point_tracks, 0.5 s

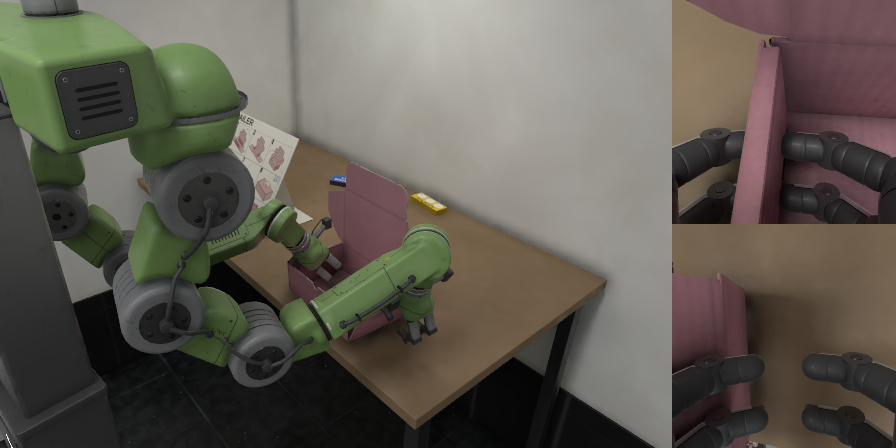R 133 198 1063, -6 60 80, 53 69 -49, 21, tips 18 -19 131, 18 19 130, -18 19 131, -18 -18 131. L -14 119 1325, 46 50 74, 62 41 -67, 5, tips 18 4 128, 18 -16 130, -18 -16 130, -18 4 128. Base. Camera 1541, 0 -87 -49
0: (411.1, 291.4, 0.968)
1: (394.9, 313.2, 1.073)
2: (407.1, 329.3, 1.053)
3: (0.018, -0.019, 0.131)
4: (0.018, 0.019, 0.130)
5: (-0.018, 0.019, 0.131)
6: (-0.018, -0.018, 0.131)
10: (305.7, 248.1, 1.236)
11: (332.5, 272.6, 1.317)
12: (326.5, 268.0, 1.333)
13: (0.018, 0.004, 0.128)
14: (0.018, -0.016, 0.130)
15: (-0.018, -0.016, 0.130)
16: (-0.018, 0.004, 0.128)
base: (0.000, 0.000, 0.000)

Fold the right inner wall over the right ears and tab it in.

0: (389.4, 270.1, 1.004)
1: (374.3, 290.3, 1.113)
2: (385.5, 306.1, 1.094)
4: (0.018, 0.019, 0.131)
5: (-0.018, 0.019, 0.130)
6: (-0.018, -0.020, 0.131)
10: (305.6, 249.3, 1.238)
11: (331.8, 273.7, 1.319)
12: (326.9, 270.0, 1.332)
13: (0.018, -0.005, 0.123)
14: (0.018, 0.004, 0.118)
15: (-0.018, 0.008, 0.113)
16: (-0.018, -0.013, 0.114)
